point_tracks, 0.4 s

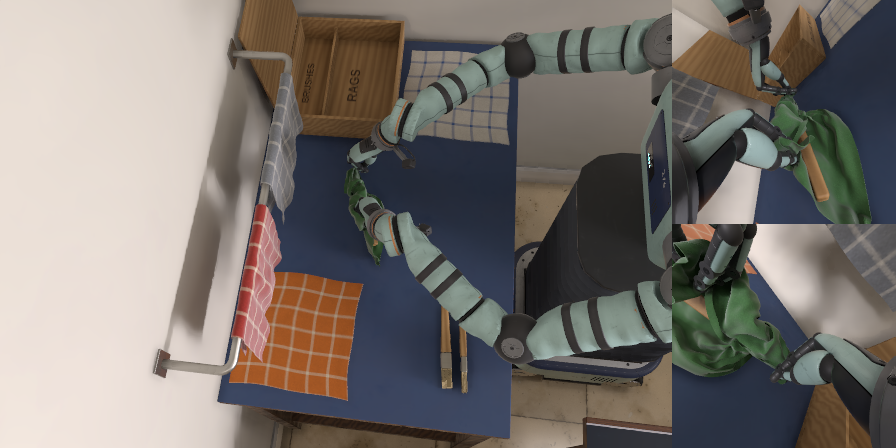R 65 -128 1453, 9 38 92, -99 8 6, 0, tips 10 46 102, 17 34 102, 1 48 108. L 64 -7 1384, -17 35 92, 41 87 -26, 0, tips 11 -32 105, 19 -41 105, 2 -41 107. Base. Camera 1364, -9 -38 -92
0: (360.3, 142.2, 1.342)
1: (367.3, 167.5, 1.452)
2: (358.7, 168.3, 1.453)
3: (0.010, 0.046, 0.102)
4: (0.017, 0.034, 0.102)
5: (0.001, 0.048, 0.108)
10: (376.0, 198.8, 1.273)
11: (365.7, 223.7, 1.381)
12: (361.9, 215.8, 1.386)
13: (0.011, -0.032, 0.105)
14: (0.019, -0.041, 0.105)
15: (0.002, -0.041, 0.107)
base: (0.000, 0.000, 0.000)

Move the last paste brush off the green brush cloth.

0: (360.6, 141.9, 1.342)
1: (367.7, 167.1, 1.452)
2: (359.1, 167.9, 1.453)
3: (0.016, 0.070, 0.088)
4: (0.015, 0.021, 0.094)
5: (0.004, 0.030, 0.099)
10: (370.2, 198.0, 1.285)
11: (358.7, 221.4, 1.394)
12: (354.9, 213.6, 1.399)
13: (0.014, -0.046, 0.101)
14: (0.017, -0.032, 0.101)
15: (0.004, -0.035, 0.103)
